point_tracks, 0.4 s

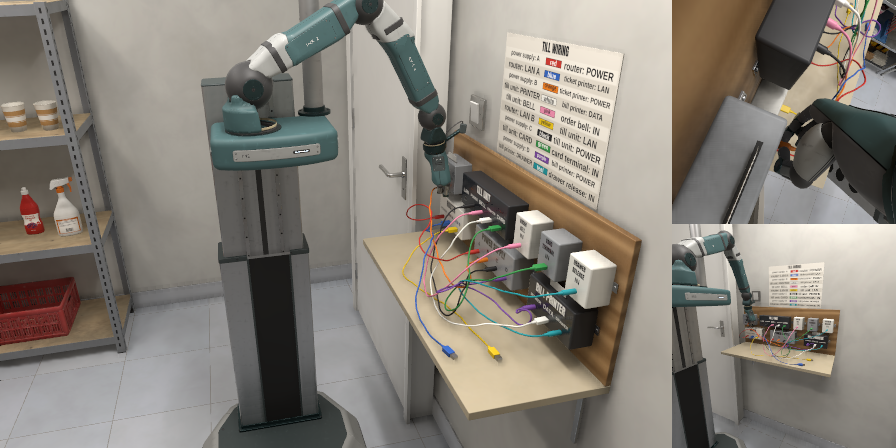R 319 -107 1651, 19 42 89, 2 90 -43, 0, tips 13 35 106, 19 55 108, 7 45 63. Base. Camera 1664, -3 -91 -41
0: (441.3, 166.4, 1.544)
1: (441.9, 184.2, 1.655)
2: (442.5, 190.0, 1.646)
3: (0.013, 0.035, 0.106)
4: (0.019, 0.055, 0.108)
5: (0.007, 0.045, 0.063)
base: (0.000, 0.000, 0.000)

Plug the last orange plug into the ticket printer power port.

0: (441.1, 166.5, 1.544)
1: (441.4, 182.2, 1.658)
2: (442.5, 192.1, 1.643)
3: (0.014, 0.024, 0.106)
4: (0.017, 0.069, 0.108)
5: (0.007, 0.044, 0.068)
